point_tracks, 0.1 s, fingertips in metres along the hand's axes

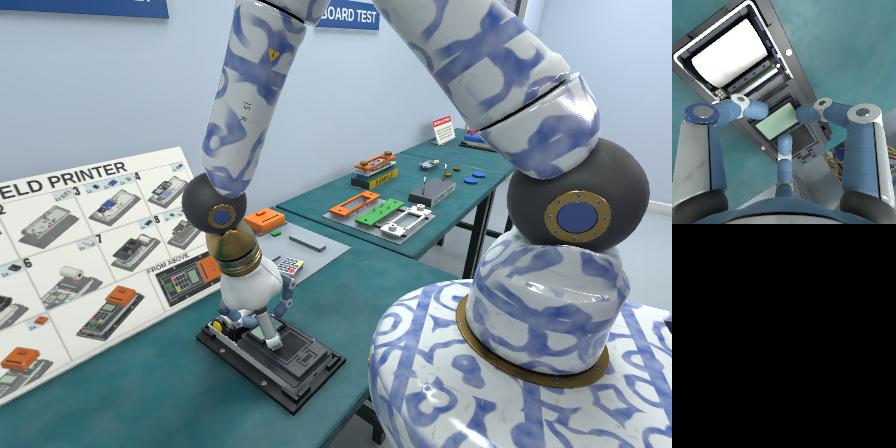R -108 167 595, 15 77 63, 98 -3 -20, 36, tips 0 -28 133, 19 12 131, -24 15 133. Base. Camera 469, 2 -89 -45
0: (247.1, 275.3, 0.520)
1: (253.2, 324.5, 0.601)
2: (285.6, 325.2, 0.590)
3 thumb: (0.000, -0.028, 0.133)
4 index: (0.019, 0.012, 0.131)
5 middle: (-0.024, 0.015, 0.133)
base: (0.000, 0.000, 0.000)

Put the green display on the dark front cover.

0: (247.2, 275.6, 0.520)
1: (251.7, 324.6, 0.602)
2: (287.4, 325.4, 0.589)
3 thumb: (0.000, -0.031, 0.133)
4 index: (0.022, 0.014, 0.131)
5 middle: (-0.027, 0.016, 0.133)
